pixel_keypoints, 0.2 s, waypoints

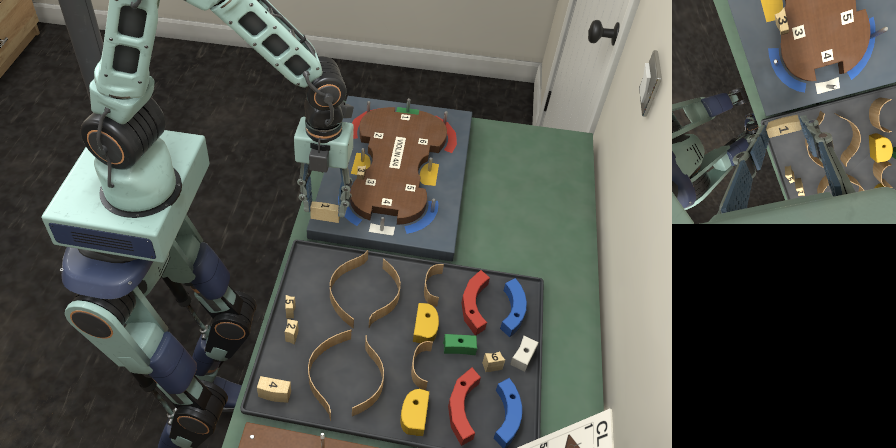R -21 -41 1403, 0 67 74, 98 15 -14, 54. Base. Camera 1150, 0 -66 -75

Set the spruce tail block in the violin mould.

R502365523487431521519437523 B500500500
